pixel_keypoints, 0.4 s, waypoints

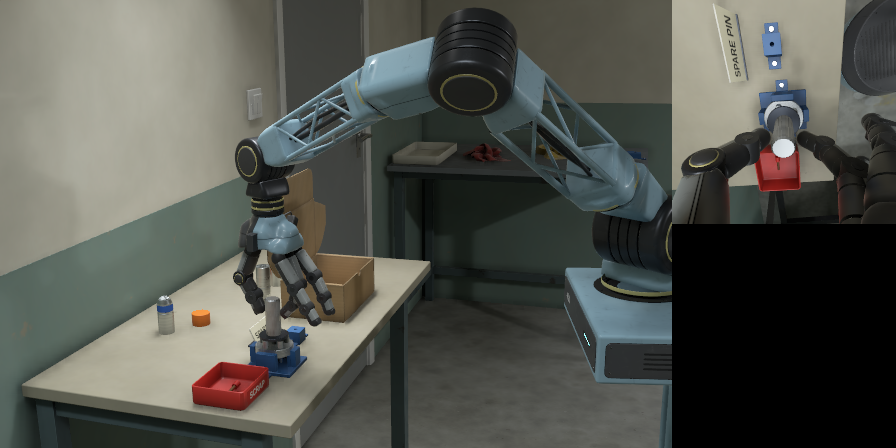R -118 151 1544, 3 97 25, 89 9 -45, 33, tips 0 -29 175, 30 102 173, 0 27 178, -30 106 172. Camera 641, -3 -97 -24

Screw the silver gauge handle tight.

R433527500420621489451617512t500500500i500521485m500500500r500518487
